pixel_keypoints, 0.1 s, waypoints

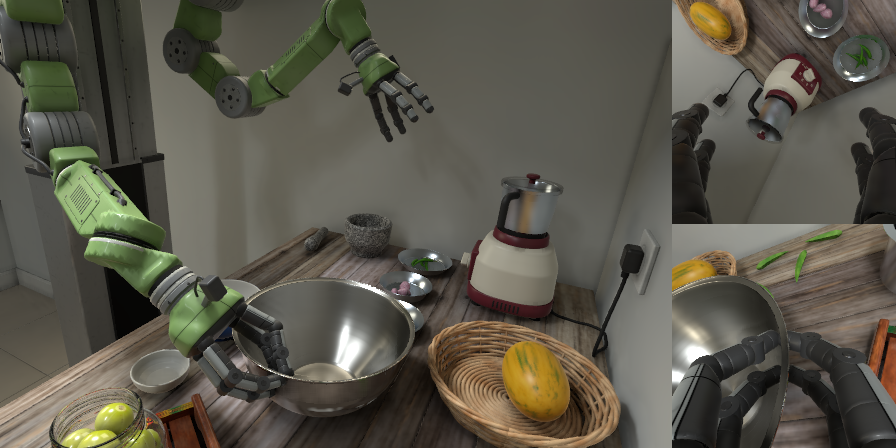R -76 192 503, 75 66 -5, -51 52 -69, 0, tips 18 -10 145, 18 3 144, -18 6 146, -18 -6 145. L 146 -210 848, 53 85 5, -18 5 98, 126, tips 18 74 147, 18 -74 147, -18 -74 147, -18 74 147. Camera 457, 4 -94 -34

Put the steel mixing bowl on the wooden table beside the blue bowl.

R367632497442722499432741499t500522488i500471479m500465476r500534477 L539272499558361500582331500
